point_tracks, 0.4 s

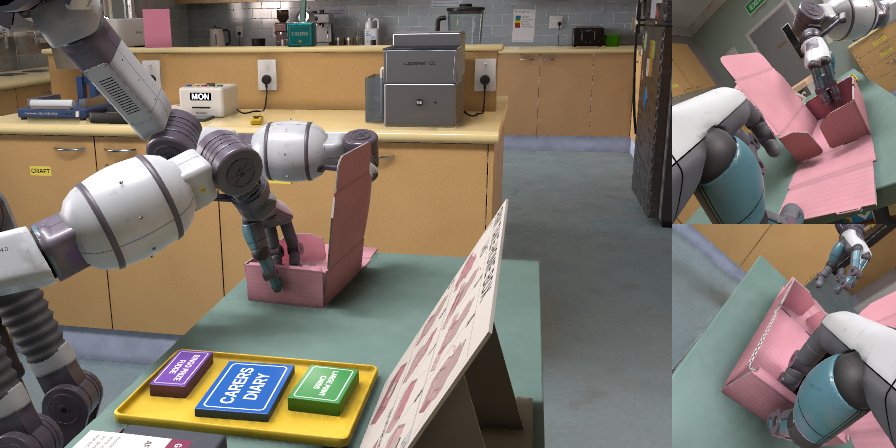R -96 91 1365, 22 96 19, 34 -26 90, 9, tips 21 39 153, 29 67 155, 5 71 155. L 39 0 1660, 1 94 -34, 2 34 94, 38, tips 22 -18 144, 22 -99 145, 9 -54 93. Base. Camera 1269, -2 -97 -26
0: (263.1, 208.9, 1.343)
1: (276.1, 278.4, 1.352)
2: (283.0, 273.0, 1.379)
3: (0.021, 0.039, 0.153)
4: (0.029, 0.067, 0.155)
5: (0.005, 0.071, 0.155)
10: (352.4, 170.3, 1.701)
11: (353.5, 227.4, 1.687)
12: (353.6, 218.0, 1.633)
13: (0.022, -0.018, 0.144)
14: (0.022, -0.099, 0.145)
15: (0.009, -0.054, 0.093)
base: (0.000, 0.000, 0.000)

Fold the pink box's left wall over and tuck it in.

0: (263.6, 208.3, 1.342)
1: (277.7, 277.0, 1.356)
2: (282.4, 273.3, 1.374)
3: (0.023, 0.053, 0.150)
4: (0.029, 0.058, 0.152)
5: (0.006, 0.066, 0.153)
10: (352.4, 170.3, 1.701)
11: (353.5, 227.4, 1.688)
12: (353.7, 217.9, 1.633)
13: (0.021, -0.018, 0.144)
14: (0.022, -0.098, 0.144)
